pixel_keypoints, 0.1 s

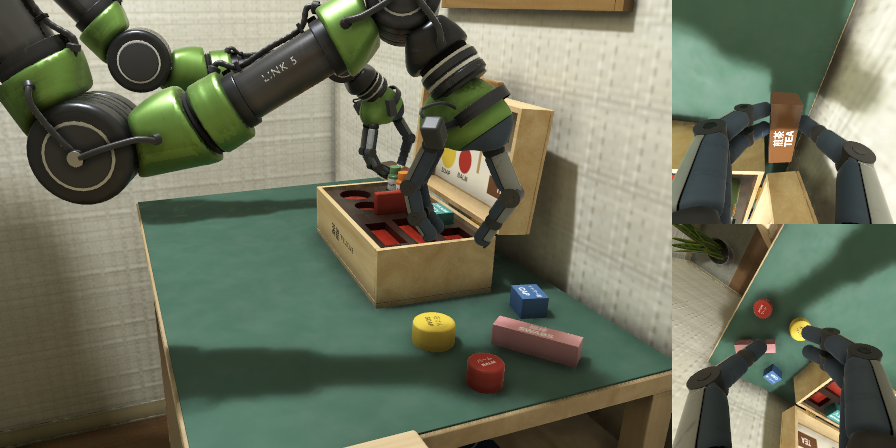R 128 4 650, 0 94 34, -88 -16 45, 37, tips 0 -27 145, 12 27 147, -12 27 146. L 109 -116 1221, 19 92 33, 87 -32 38, 26, tips 0 22 145, 12 -21 147, -12 -21 146. Base. Camera 397, 0 -94 -34

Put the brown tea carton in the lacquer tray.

R628334500645510502596497499t500500500i500500500m500500500 L531301487547388486534395490t500492498i500507498m500506498 B500500500
